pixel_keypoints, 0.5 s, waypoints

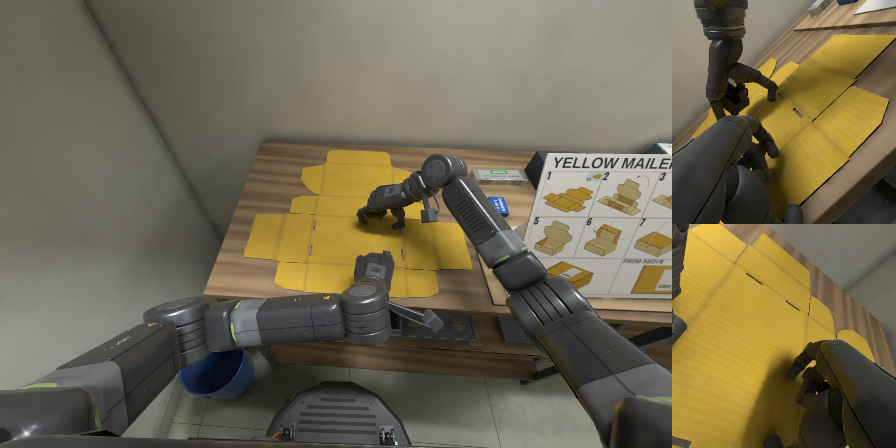R 114 3 727, 0 60 80, -97 -19 14, 40, tips 13 9 115, 16 85 117, 6 44 75, -10 40 66, -21 39 60. L 97 134 629, 5 46 89, -26 86 -43, 34, tips 16 -12 108, 16 -78 107, 6 -44 74, -10 -40 66, -22 -39 60. Base. Head 2 50. Camera 1401, 0 -62 -78

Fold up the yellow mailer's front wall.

R548463522552512517532507516t510502501i501500501m500500500r500500500l500500500 L549539472541581482544556472t499493497i500501500m500500500r500500500l501500500 B500499500
